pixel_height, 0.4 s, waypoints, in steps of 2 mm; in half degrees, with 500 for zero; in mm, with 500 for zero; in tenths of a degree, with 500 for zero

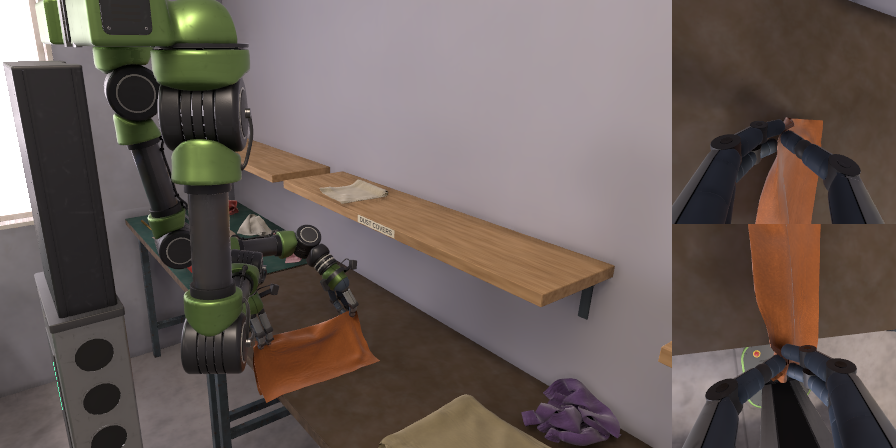R -185 719 1160, 28 96 -4, 54 -19 -82, 0, tips 0 -7 143, 12 6 146, -12 9 145. L 42 719 1310, 38 92 5, 54 -19 -82, 0, tips 0 5 143, 12 -8 146, -12 -13 146. Base. Camera 1607, 0 33 94, 100 0 0

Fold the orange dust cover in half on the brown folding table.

R256344429494500496500t500502499i500498500m500500499 L342315429492501499500t500497499i500505498m500501500 B500500500
